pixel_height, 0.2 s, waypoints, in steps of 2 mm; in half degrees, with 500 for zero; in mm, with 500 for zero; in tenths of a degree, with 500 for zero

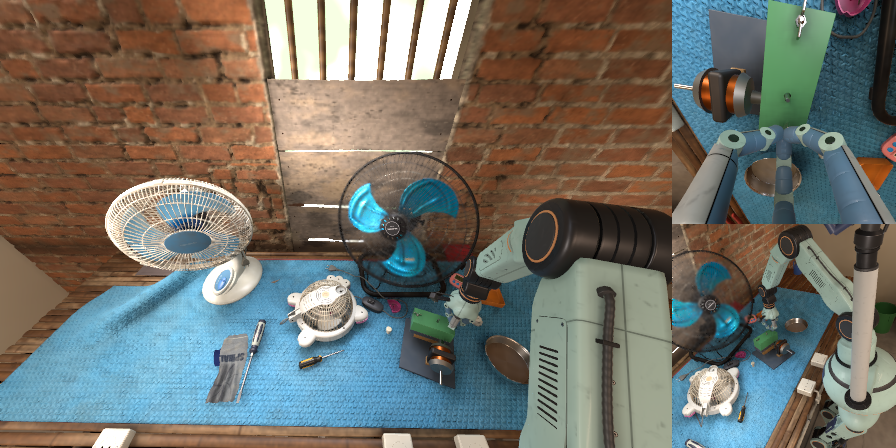R 390 712 397, 0 100 0, 67 0 74, 0, tips 0 -9 144, 5 4 144, -6 4 143. Base. Camera 1569, 0 60 80, 100 0 0

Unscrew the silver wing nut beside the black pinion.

R452322428499397500500t500508496i490493493m510495494 B499500500
